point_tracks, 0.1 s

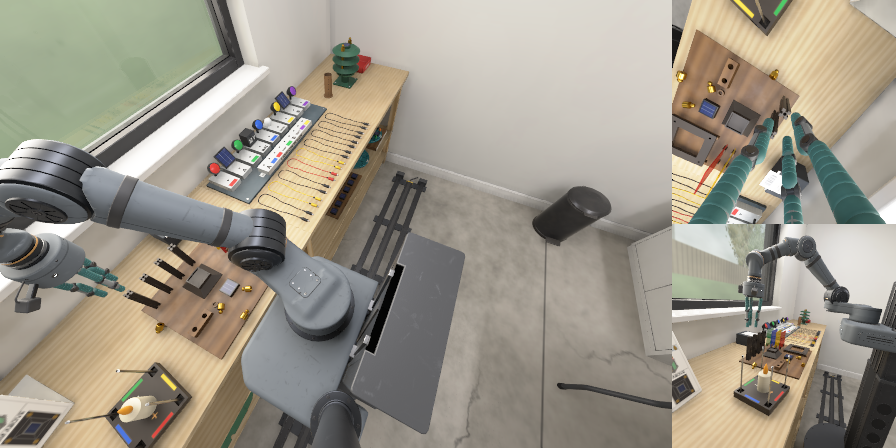R -592 163 641, 0 53 85, -65 65 -40, 33. Base. Camera 839, 0 -53 -85
0: (66.9, 268.2, 0.539)
1: (119.5, 277.8, 0.651)
2: (99.0, 292.9, 0.630)
base: (0.000, 0.000, 0.000)

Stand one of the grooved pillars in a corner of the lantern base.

0: (70.7, 270.2, 0.548)
1: (123.6, 278.1, 0.662)
2: (100.8, 295.1, 0.638)
